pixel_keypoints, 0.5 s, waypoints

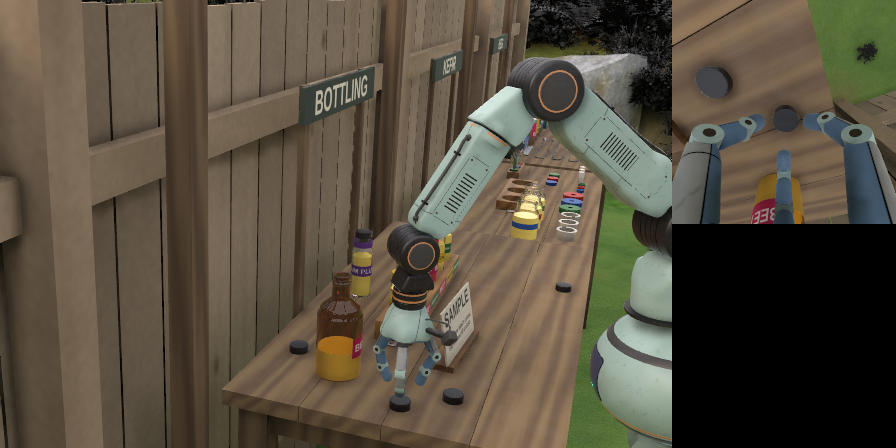R 121 282 1439, -4 95 30, -95 5 -31, 51, tips 0 -33 147, 29 17 147, -29 17 147. Base. Camera 743, 4 -95 -30

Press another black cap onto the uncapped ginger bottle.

R568658505580746504547751505t500501500i500500500m500500500 B500500500
